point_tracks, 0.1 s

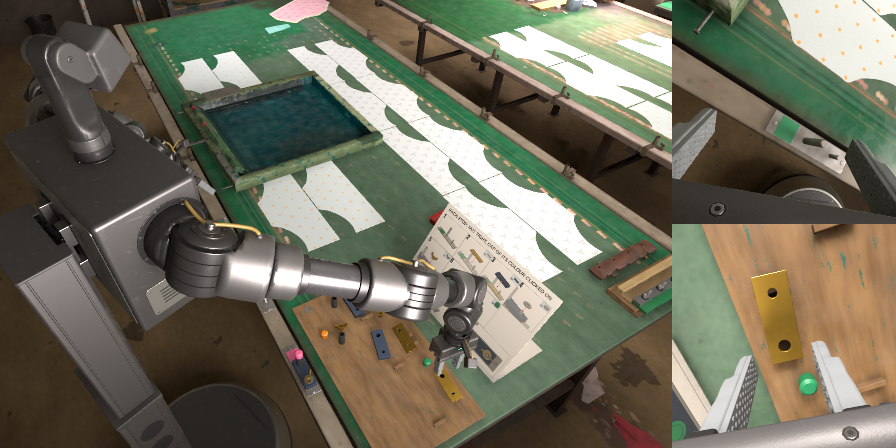R 291 373 1229, -3 78 62, -91 23 -34, 47. L -457 -129 1595, 48 44 76, 71 32 -63, 110. Base. Camera 1960, -1 -71 -70
0: (454.8, 336.5, 1.154)
1: (456.6, 361.2, 1.240)
2: (435.3, 369.7, 1.217)
10: (174.6, 166.4, 1.503)
11: (211.0, 190.3, 1.554)
12: (190.8, 179.9, 1.635)
base: (0.000, 0.000, 0.000)

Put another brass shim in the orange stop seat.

0: (454.3, 336.7, 1.155)
1: (456.2, 361.4, 1.241)
2: (434.9, 369.9, 1.218)
10: (174.6, 166.4, 1.503)
11: (211.0, 190.4, 1.553)
12: (190.8, 180.0, 1.635)
